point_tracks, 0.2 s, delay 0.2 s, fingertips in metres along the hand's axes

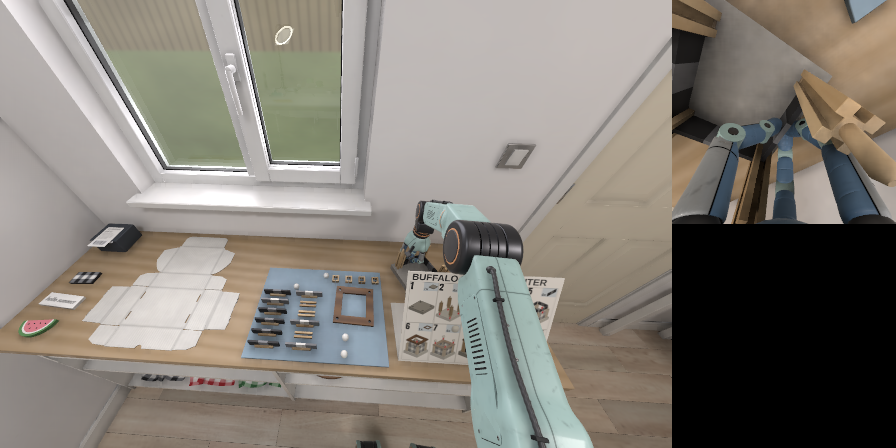R 308 142 923, -1 72 69, -38 -65 66, 0, tips 0 -10 145, 4 5 144, -5 5 145. Base. Camera 790, 0 -73 -69
0: (417.6, 237.8, 0.840)
1: (411.2, 259.3, 0.916)
2: (408.3, 255.7, 0.930)
3 thumb: (0.000, -0.010, 0.145)
4 index: (0.004, 0.005, 0.144)
5 middle: (-0.005, 0.005, 0.145)
base: (0.000, 0.000, 0.000)

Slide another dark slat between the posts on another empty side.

0: (417.4, 238.5, 0.842)
1: (414.6, 264.4, 0.903)
2: (404.7, 252.0, 0.948)
3 thumb: (0.000, 0.024, 0.119)
4 index: (-0.032, -0.018, 0.100)
5 middle: (0.032, -0.018, 0.101)
